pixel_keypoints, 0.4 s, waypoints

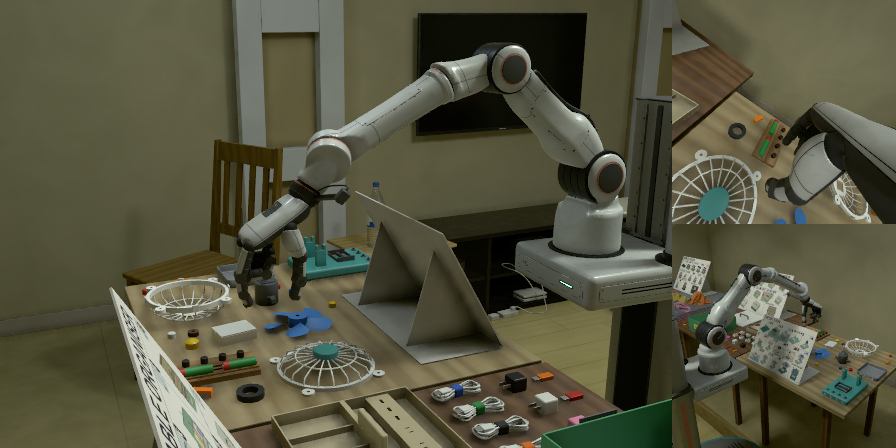R -126 137 1367, 2 96 27, -94 11 -32, 46, tips 21 20 177, 21 113 178, 9 62 106, -14 57 94, -30 55 85. Base. Camera 631, -1 -97 -26

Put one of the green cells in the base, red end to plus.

R398567499415652498384658499t499500500i500500500m500500499r500500500l500500500 B500500500
